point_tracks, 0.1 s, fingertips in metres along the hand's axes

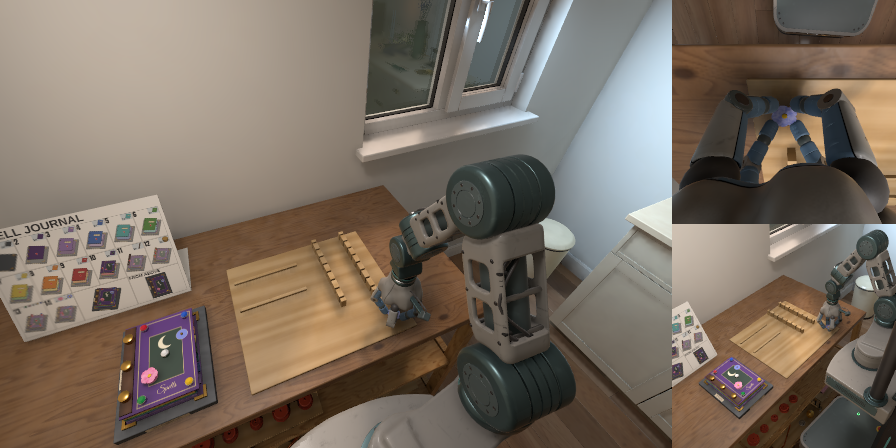R 161 244 846, 0 73 69, -93 -26 28, 30, tips 0 -23 158, 25 0 157, 0 26 158, -25 0 158. Base. Camera 794, 0 -73 -69
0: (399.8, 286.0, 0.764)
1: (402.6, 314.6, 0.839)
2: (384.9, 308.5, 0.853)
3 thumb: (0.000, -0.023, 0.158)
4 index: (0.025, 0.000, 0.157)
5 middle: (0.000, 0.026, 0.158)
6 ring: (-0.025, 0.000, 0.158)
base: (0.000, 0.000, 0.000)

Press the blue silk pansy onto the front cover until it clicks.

0: (398.0, 277.3, 0.737)
1: (398.2, 306.7, 0.815)
2: (385.4, 302.4, 0.824)
3 thumb: (0.000, -0.018, 0.156)
4 index: (0.021, 0.000, 0.156)
5 middle: (0.000, 0.019, 0.155)
6 ring: (-0.019, 0.000, 0.155)
